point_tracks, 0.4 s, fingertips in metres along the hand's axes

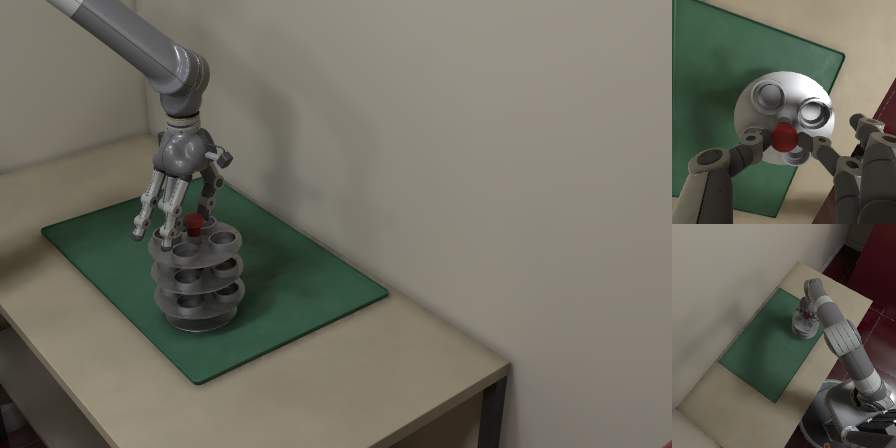R -266 -16 1602, 0 87 49, -60 40 -70, 29, tips 0 -27 175, 30 94 176, 0 25 177, -30 108 171. Base. Camera 999, 0 -87 -49
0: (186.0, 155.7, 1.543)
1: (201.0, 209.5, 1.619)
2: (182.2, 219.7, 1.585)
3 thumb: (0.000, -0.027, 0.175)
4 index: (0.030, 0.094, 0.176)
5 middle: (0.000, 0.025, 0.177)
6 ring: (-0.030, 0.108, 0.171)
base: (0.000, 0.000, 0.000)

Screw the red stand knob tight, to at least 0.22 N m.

0: (186.2, 158.6, 1.544)
1: (200.7, 215.6, 1.609)
2: (182.6, 218.8, 1.598)
3 thumb: (0.000, 0.000, 0.163)
5 middle: (0.000, -0.018, 0.155)
6 ring: (-0.030, 0.108, 0.170)
